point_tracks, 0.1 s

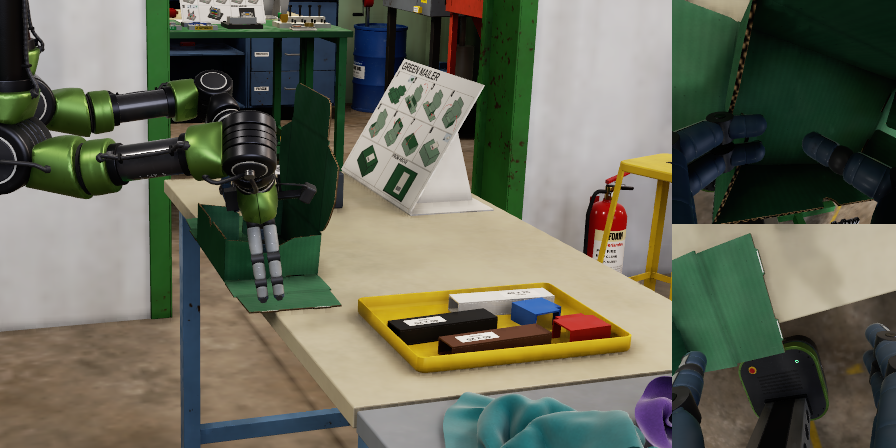R -102 63 1663, 10 89 45, 11 43 -89, 126, tips 0 -75 146, 12 74 147, -12 74 147. L -161 -25 2026, 17 99 -2, 45 -9 -89, 26, tips 0 22 129, 12 -21 130, -12 -21 131. Base. Camera 1384, 3 -96 -26
0: (255.8, 192.6, 1.609)
1: (263.5, 243.3, 1.728)
2: (269.3, 289.5, 1.598)
3: (0.000, -0.075, 0.146)
4: (0.012, 0.074, 0.147)
5: (-0.012, 0.074, 0.147)
10: (235.0, 143.7, 2.029)
11: (251.0, 207.6, 2.006)
12: (241.2, 210.3, 2.047)
13: (0.000, 0.022, 0.129)
14: (0.012, -0.021, 0.130)
15: (-0.012, -0.021, 0.131)
base: (0.000, 0.000, 0.000)

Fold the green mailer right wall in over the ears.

0: (257.3, 221.4, 1.571)
1: (264.6, 273.8, 1.687)
2: (266.4, 321.4, 1.555)
10: (231.7, 151.0, 2.033)
11: (249.0, 214.1, 2.003)
12: (237.2, 217.9, 2.053)
14: (0.012, -0.022, 0.131)
15: (-0.012, -0.041, 0.137)
